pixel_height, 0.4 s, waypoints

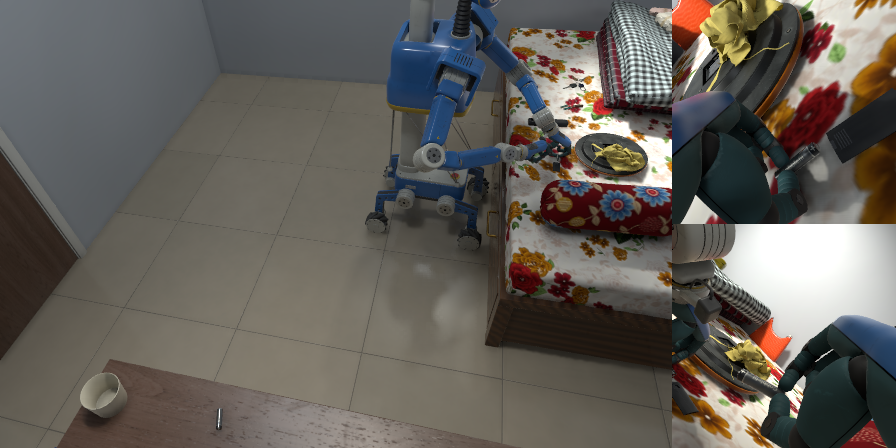R 775 1299 1530, 60 79 15, 77 -62 18, 0, tips 18 36 106, 19 56 108, 6 45 63. L 911 1433 1689, 0 100 0, -99 0 17, 0, tips 18 -35 106, 19 -55 108, 6 -43 67. Base. Camera 1429, -5 73 68, 100 6 0

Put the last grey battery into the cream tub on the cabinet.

R544157130500500500499t500504498i501496498m500500500 L557155003t500495498i501506497m500500497
